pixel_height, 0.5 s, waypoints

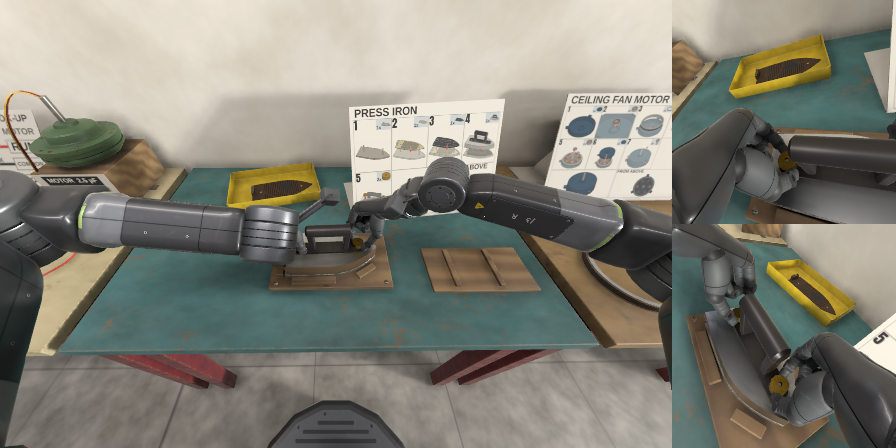R 53 409 327, -21 96 -20, -67 0 74, 9, tips 14 30 124, 16 65 125, 6 43 71, -10 40 63, -21 39 57. L -84 409 317, 24 96 15, 55 0 -83, 8, tips 16 -31 124, 15 -65 125, 6 -43 71, -10 -40 63, -21 -39 56. Base. Head 0 37. Camera 480, 0 73 68, 100 0 0

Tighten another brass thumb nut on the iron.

R358241070500597499491t502512497i501487496m500500494r500500496l500501496 L298244070500611499492t500488497i502513497m500500494r500500495l501499496 B500500500
